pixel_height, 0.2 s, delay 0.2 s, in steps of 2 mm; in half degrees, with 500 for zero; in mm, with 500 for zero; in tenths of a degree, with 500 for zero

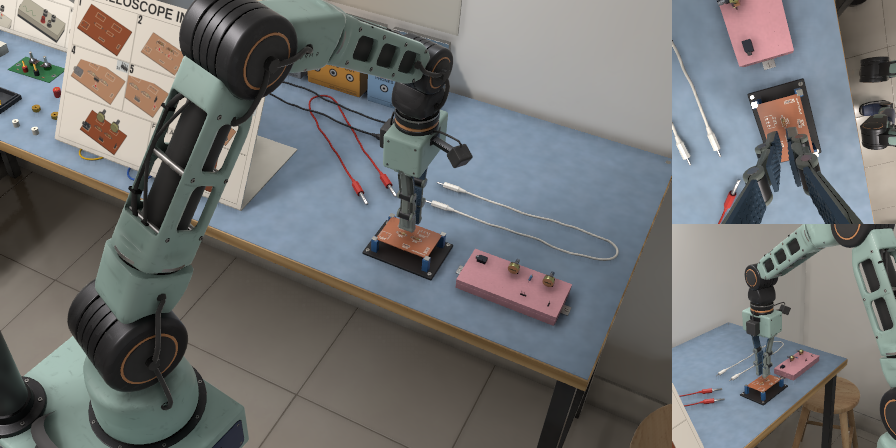R 113 896 956, 1 100 0, -49 1 -87, 10. Base. Camera 1752, 0 69 72, 100 1 0

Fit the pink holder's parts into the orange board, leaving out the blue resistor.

R464228429500500500510 B500500500
